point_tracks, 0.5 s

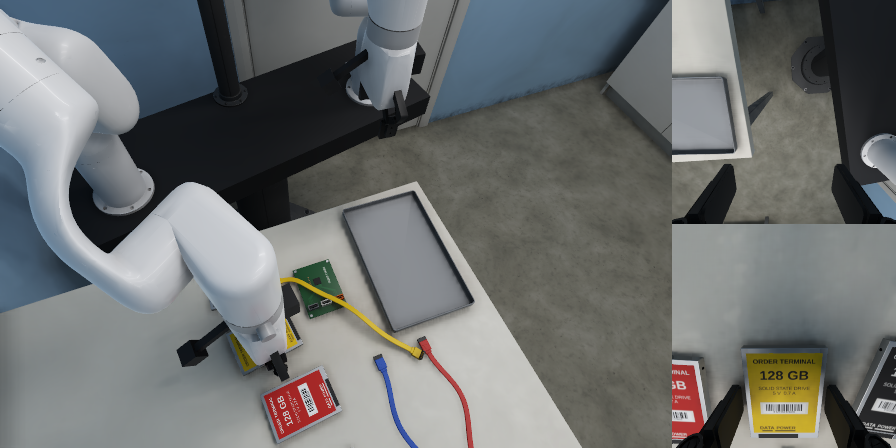R -109 172 619, -5 51 86, -48 -77 42, 78. L 72 -197 707, -6 51 86, -31 -83 47, 89. Camera 645, 5 -51 -86
0: (254.2, 310.2, 0.515)
1: (277.1, 364.8, 0.598)
2: (251.0, 308.1, 0.639)
10: (387.8, 50.5, 0.604)
11: (365.4, 89.6, 0.732)
12: (387.9, 132.9, 0.681)

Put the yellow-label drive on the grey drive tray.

0: (253.8, 308.1, 0.510)
1: (274.3, 357.7, 0.596)
2: (253.0, 311.4, 0.630)
10: (387.7, 50.5, 0.604)
11: (365.4, 89.6, 0.732)
12: (387.9, 132.9, 0.681)
